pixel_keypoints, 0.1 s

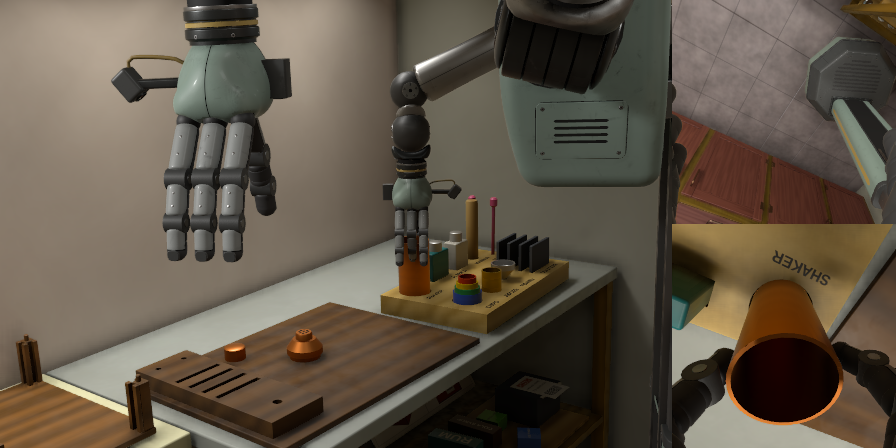R 155 49 1735, 5 97 22, -14 23 -96, 57, tips 0 -38 145, 23 78 145, 0 36 146, -23 78 145. L -84 -5 738, 5 97 24, 24 -24 94, 126, tips 0 76 145, 23 -74 147, 0 -74 147, -23 -74 147. Base. Camera 599, -5 -97 -24

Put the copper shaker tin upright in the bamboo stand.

R576451501577533496576544505t500519496i500500500m500472493r500500500 L390277500429462500368523500 B500500500
